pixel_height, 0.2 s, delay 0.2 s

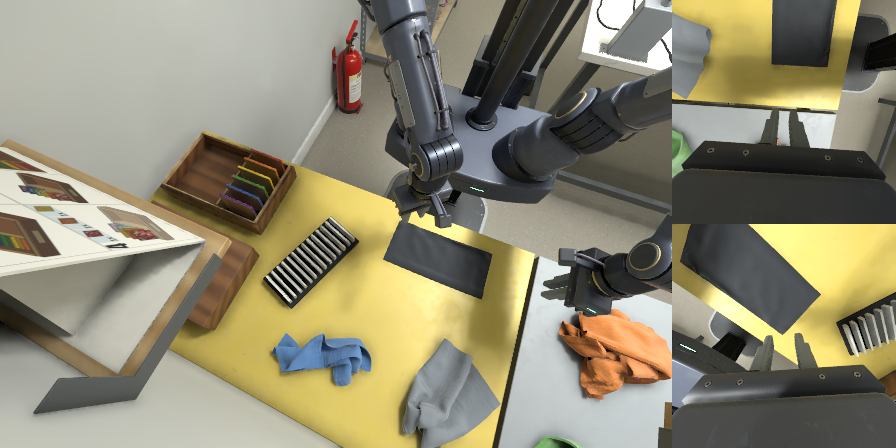R 155 674 331, 0 100 1, -94 1 -33, 30. L 418 668 149, -16 98 8, 44 0 90, 14. Base. Camera 801, -4 91 42, 100 4 0

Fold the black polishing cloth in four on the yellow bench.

R421223112500523501503 L549289132 B500500500
